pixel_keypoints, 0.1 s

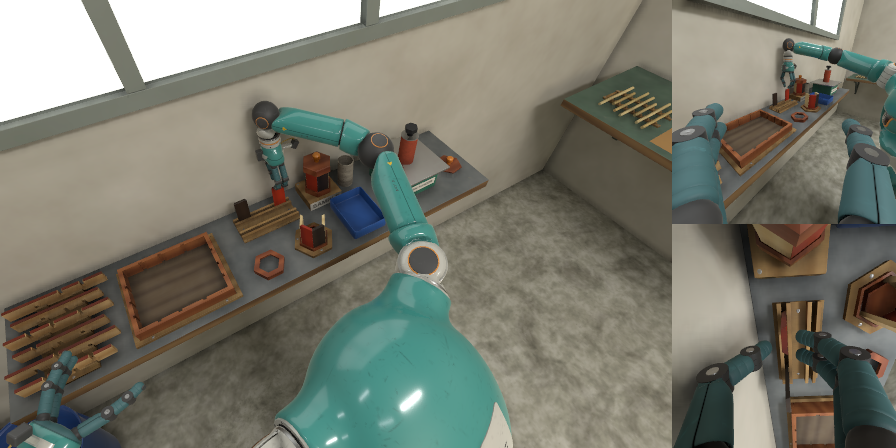R -184 -135 1143, -1 62 78, 52 67 -53, 26, tips 0 -22 146, 12 21 147, -12 21 146. L -420 271 661, 32 -70 64, 94 28 -17, 126, tips 0 75 145, 12 -74 147, -12 -74 147. Base. Camera 937, 0 -62 -78

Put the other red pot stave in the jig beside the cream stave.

R435390503437430500442440505t500506500i500495500m500496500 L210833500 B500500500
